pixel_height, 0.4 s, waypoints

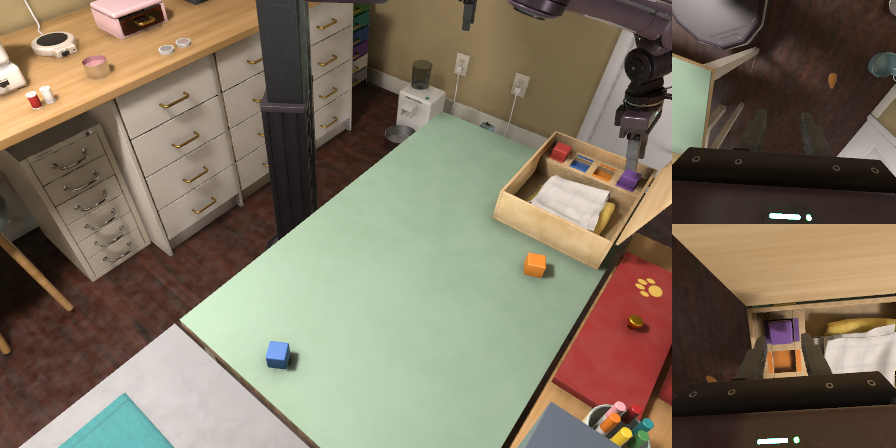R 634 642 813, 21 96 -18, -65 0 -76, 41. L 365 573 1338, 6 100 -3, 41 0 91, 41. Base. Camera 759, -1 72 70, 100 1 0

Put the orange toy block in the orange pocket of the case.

R598177136502483503503 L467021187500500500500 B500500500
